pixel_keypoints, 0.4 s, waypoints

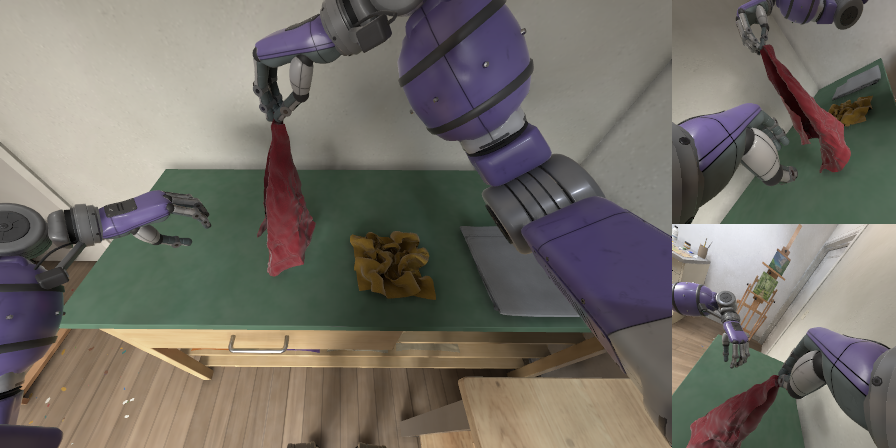R -88 -164 381, -28 57 77, -92 -39 -5, 0, tips 14 46 121, 16 58 125, 4 50 122, -13 51 122. L -280 15 497, 38 35 86, -69 72 0, 36, tips 15 -21 124, 21 -72 125, 4 -72 126, -13 -72 122. Base. Head 0 49. Camera 718, 0 -66 -75

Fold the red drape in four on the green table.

R452195500448341500435333500t505520489i503480492m500498499r500501500 L294472500349525500368494501t500500500i500500500m501500500r500500500 B500500500 E503499
